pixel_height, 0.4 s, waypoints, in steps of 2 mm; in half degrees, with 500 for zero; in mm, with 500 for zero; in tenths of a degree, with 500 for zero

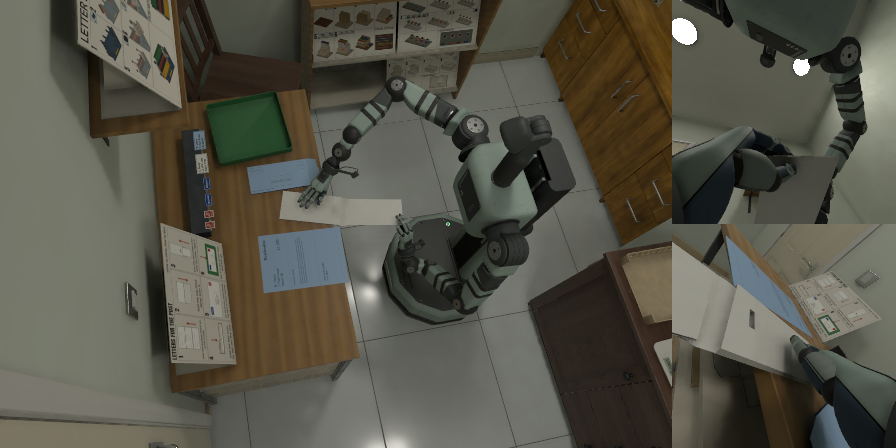R 58 1791 832, -13 98 -14, -65 -19 -74, 26, tips 47 87 62, 23 122 80, 3 130 84, -15 121 82. L 357 1775 743, -49 -21 85, -10 98 18, 0, tips 13 -41 102, 19 -51 105, 5 -51 105, -8 -36 47. Base. Camera 2589, 6 93 37, 100 -7 0

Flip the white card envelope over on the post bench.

R317195395503499497484t500500500i500499501m500488511r501498503 L393216406500500500500t501492496i499505499m499505498r500500500 B500500500
